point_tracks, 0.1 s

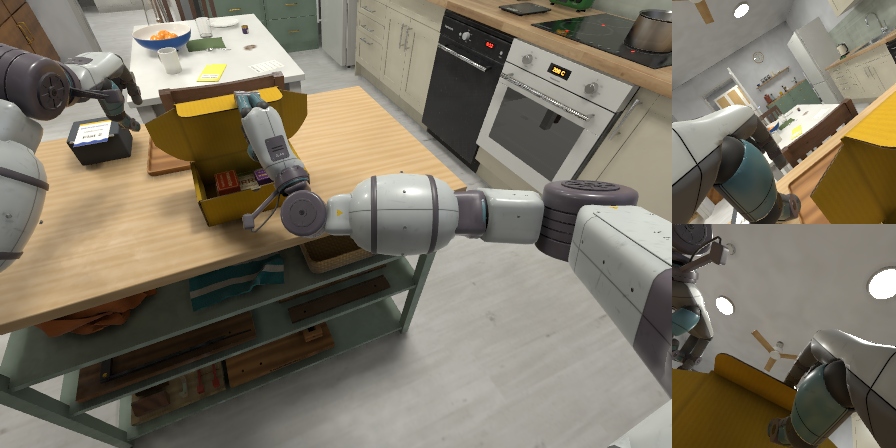R -184 -220 641, -50 -57 66, -3 -75 -67, 24, tips 21 27 153, 22 87 155, 9 54 93. L -415 -233 656, -6 28 96, 10 96 -28, 24, tips 22 -27 153, 22 -90 155, 8 -54 93. Base. Camera 514, 0 -69 -72
0: (264.0, 136.6, 0.562)
1: (245.3, 123.7, 0.655)
2: (240.5, 102.5, 0.626)
3: (0.021, 0.027, 0.153)
4: (0.022, 0.087, 0.155)
5: (0.009, 0.054, 0.093)
10: (93.9, 65.2, 0.541)
11: (131.6, 118.7, 0.650)
12: (133.3, 100.1, 0.662)
13: (0.022, -0.027, 0.153)
14: (0.022, -0.090, 0.155)
15: (0.008, -0.054, 0.093)
base: (0.000, 0.000, 0.000)

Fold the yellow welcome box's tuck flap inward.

0: (265.6, 126.5, 0.518)
1: (247.5, 122.0, 0.619)
2: (242.0, 99.2, 0.594)
3: (0.021, 0.028, 0.153)
4: (0.022, 0.084, 0.154)
10: (93.9, 65.0, 0.540)
11: (131.6, 118.7, 0.649)
12: (133.2, 100.0, 0.661)
